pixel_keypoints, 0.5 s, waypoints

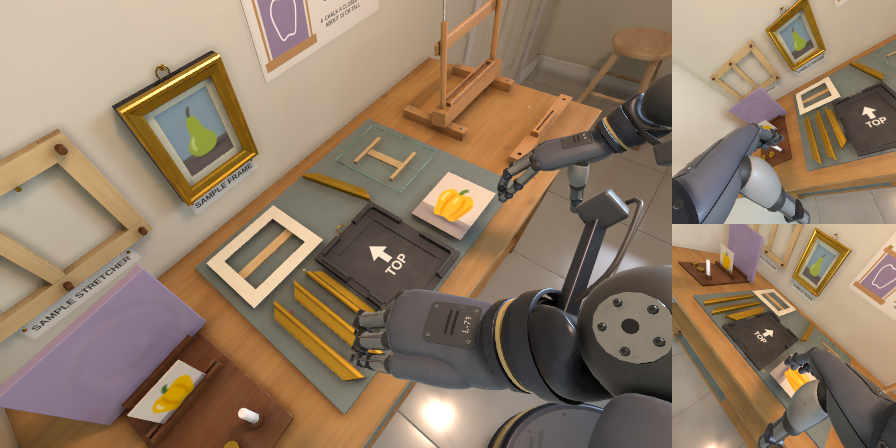R 365 -42 610, 6 71 70, -94 -21 29, 96, tips 15 -12 123, 21 106 124, 4 106 125, -13 107 122, -28 104 102. L 93 130 358, 11 59 80, 90 28 -33, 96, tips 15 12 123, 21 -106 124, 4 -106 125, -13 -107 122, -28 -104 102. Base. Camera 691, -11 -59 -80

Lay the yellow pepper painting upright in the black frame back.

R728377500 L601613499 B542498460
